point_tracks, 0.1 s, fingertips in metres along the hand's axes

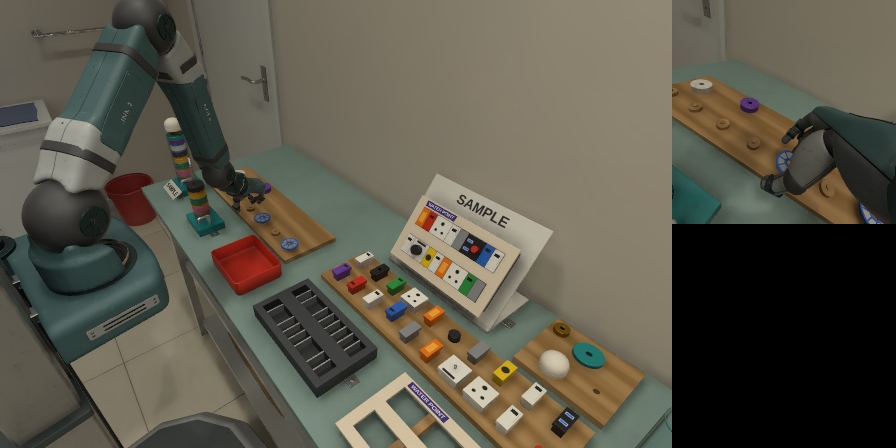R -259 -57 1191, -25 58 77, 75 -39 54, 38, tips 15 10 124, 15 83 125, 6 44 74. Base. Camera 718, -1 -81 -58
0: (251.5, 176.5, 1.098)
1: (239.3, 207.3, 1.176)
2: (256.3, 200.1, 1.207)
3 thumb: (0.015, 0.010, 0.124)
4 index: (0.015, 0.083, 0.125)
5 middle: (0.006, 0.044, 0.074)
base: (0.000, 0.000, 0.000)

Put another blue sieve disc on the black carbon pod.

0: (262.5, 181.6, 1.105)
1: (250.0, 211.4, 1.185)
2: (267.2, 204.6, 1.214)
4 index: (0.014, 0.083, 0.125)
5 middle: (0.007, 0.044, 0.073)
